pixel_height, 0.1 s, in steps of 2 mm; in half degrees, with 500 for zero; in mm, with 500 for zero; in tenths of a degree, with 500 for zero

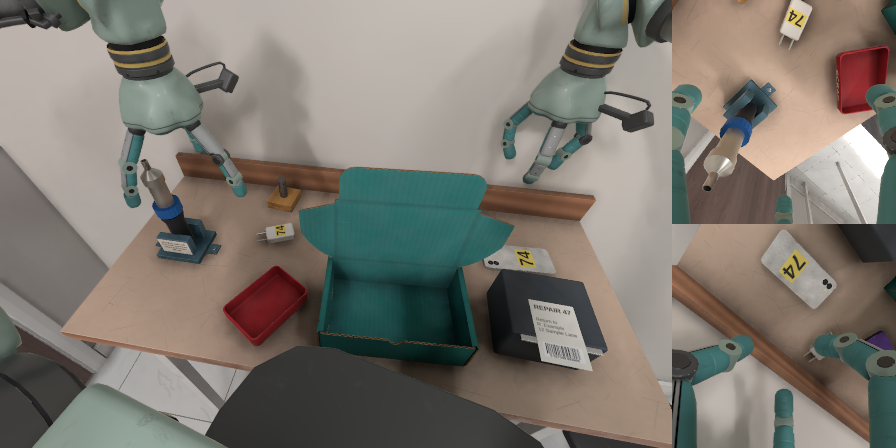R 327 315 439, 0 100 0, -100 0 -6, 60, tips 0 -38 147, 33 19 147, -33 19 147. L -213 291 375, 0 100 0, 93 0 -36, 142, tips 0 82 147, 71 -41 147, -71 -41 147. Base. Camera 1309, 0 73 69, 100 0 0

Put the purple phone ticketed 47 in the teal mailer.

R531161497500500500501t500500500i500500501m500500501 L190174509 B500500500
